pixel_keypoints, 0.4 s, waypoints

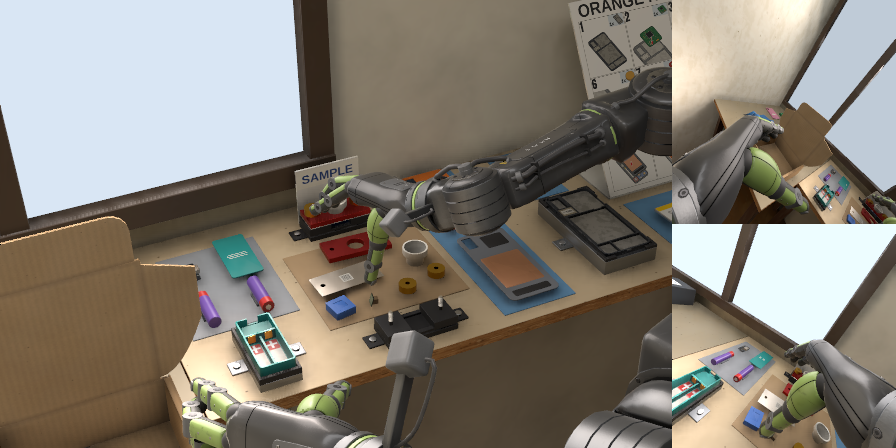R 12 21 1378, -40 62 67, -55 -75 37, 96, tips 15 -12 123, 21 106 124, 4 106 125, -13 107 122, -28 104 102. L -54 140 895, -11 -18 98, 99 -1 11, 96, tips 15 12 123, 21 -106 124, 4 -106 125, -13 -107 122, -28 -104 102. Base. Camera 900, -4 -83 -56

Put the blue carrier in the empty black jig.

R556438506540582502498480510t500500500i500500500r500500500 L442834499503748499364753499 B500500500
